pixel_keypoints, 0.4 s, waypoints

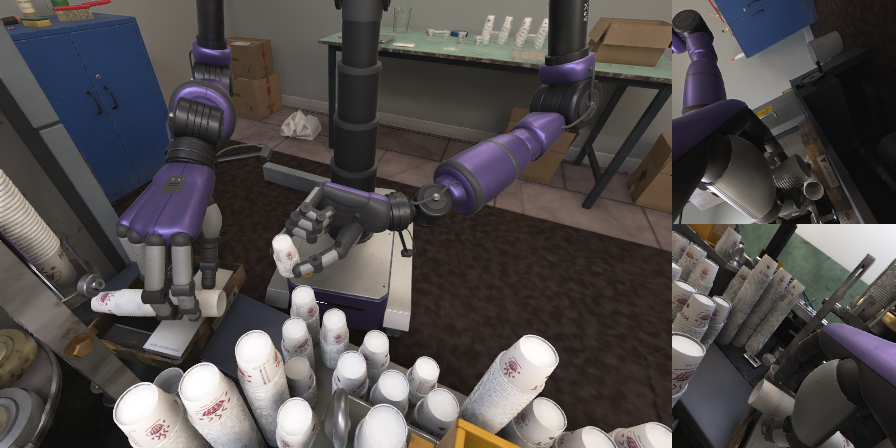R -264 131 577, -3 93 36, -5 36 -93, 67, tips 26 35 217, 42 128 220, 11 128 219, -17 71 107, -38 70 95. L -99 72 659, -68 59 -43, 73 52 -44, 25, tips 26 -46 217, 26 -118 219, 12 -77 114, -17 -73 102, -38 -71 93. Camera 1154, 1 -75 -66

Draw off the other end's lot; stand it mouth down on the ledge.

R349461482369536489345572478t500499500i499500500m500500500r499500505l502497508 L482519508452573491442562481t501495499i500504499m500500500r500500500l501500500
